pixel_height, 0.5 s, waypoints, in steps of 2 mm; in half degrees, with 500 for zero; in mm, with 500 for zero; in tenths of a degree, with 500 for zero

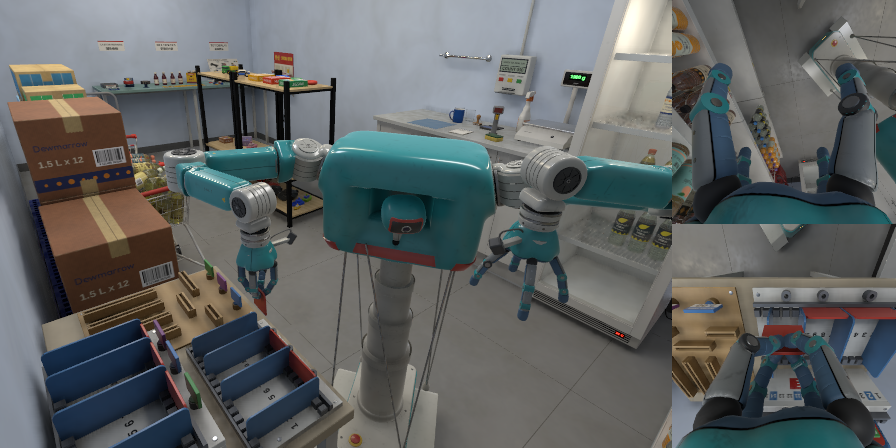R -152 517 694, 0 100 0, -9 0 -100, 3, tips 0 -7 121, 7 0 123, 0 9 122, -8 0 122. L 334 394 559, 0 100 0, -96 0 29, 126, tips 0 73 123, 73 0 123, 0 -73 123, -73 0 123. Base. Camera 1485, 1 45 89, 100 -3 0

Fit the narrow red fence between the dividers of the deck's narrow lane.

R259295479501500499497t500521484i466500470m500469473r532500472 L517287545500500500500 B500500500
